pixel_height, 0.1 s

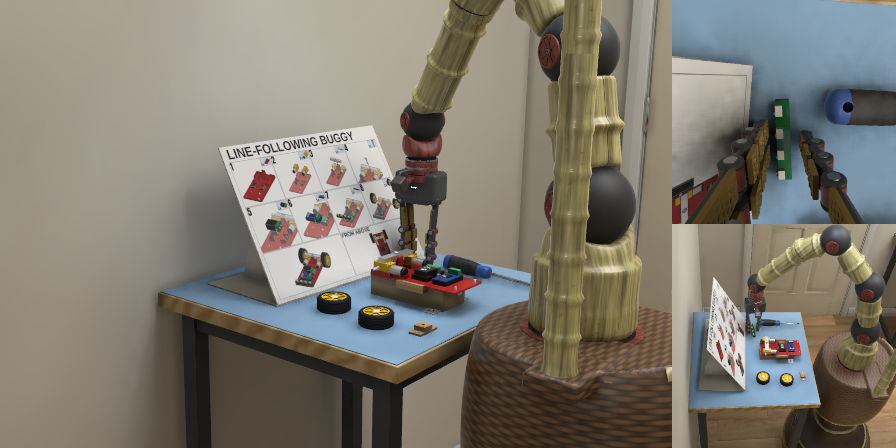R 167 512 1790, 0 100 0, 83 0 -55, 30. Camera 534, 0 24 97, 100 -1 0

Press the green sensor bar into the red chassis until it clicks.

R418259022500500500470
